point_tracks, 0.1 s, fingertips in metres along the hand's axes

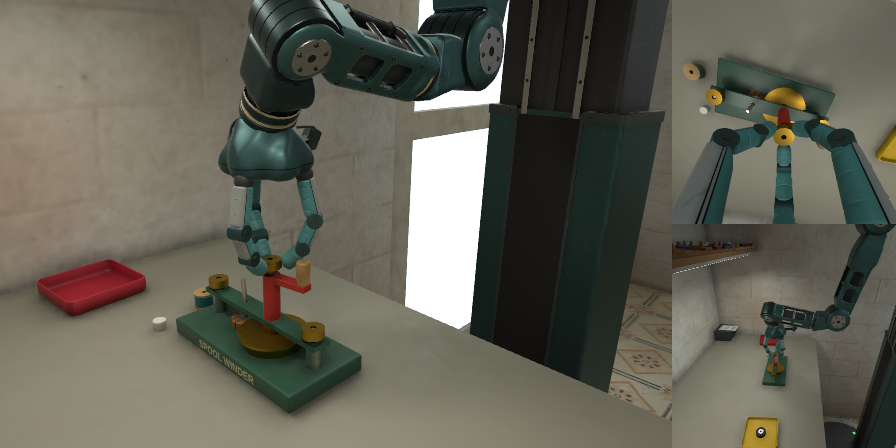R -74 35 562, 0 95 30, 53 26 -81, 23, tips 0 -19 153, 17 10 153, -18 11 153. Base. Camera 340, 0 -95 -31
0: (265.1, 147.5, 0.526)
1: (261.5, 248.4, 0.579)
2: (277.8, 260.2, 0.544)
3 thumb: (0.000, -0.019, 0.153)
4 index: (0.017, 0.010, 0.153)
5 middle: (-0.018, 0.011, 0.153)
base: (0.000, 0.000, 0.000)

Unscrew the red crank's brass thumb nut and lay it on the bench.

0: (264.6, 148.2, 0.525)
1: (266.2, 250.4, 0.574)
2: (272.2, 258.9, 0.550)
3 thumb: (0.000, -0.016, 0.151)
4 index: (0.014, 0.008, 0.152)
5 middle: (-0.014, 0.008, 0.151)
